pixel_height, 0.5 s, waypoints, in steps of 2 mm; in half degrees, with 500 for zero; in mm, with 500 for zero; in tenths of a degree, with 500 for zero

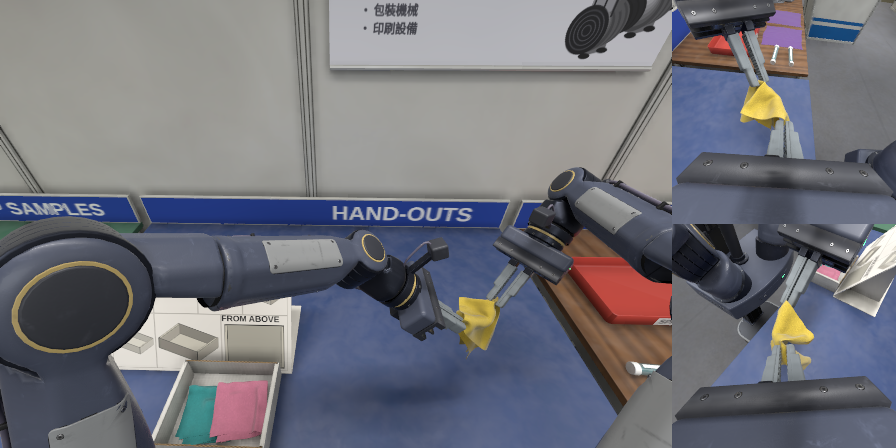R 289 445 366, -55 74 -39, -61 -4 79, 8. L 201 453 318, 78 63 -3, -3 -2 -100, 2. Base. Camera 1511, 0 61 80, 100 0 0

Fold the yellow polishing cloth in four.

R492291533497517505498 L453303538499494528498 B500500500
